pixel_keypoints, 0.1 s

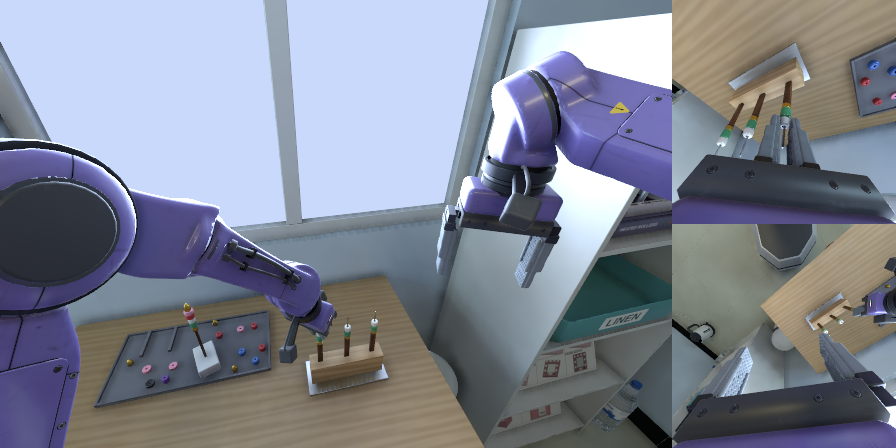R 202 61 386, 0 86 51, -97 -13 21, 94. L -36 234 621, 17 63 76, -89 -23 39, 14. Base. Camera 699, 0 -86 -51

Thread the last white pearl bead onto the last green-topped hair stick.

R672445500 L469624499473650504493663494 B500500500
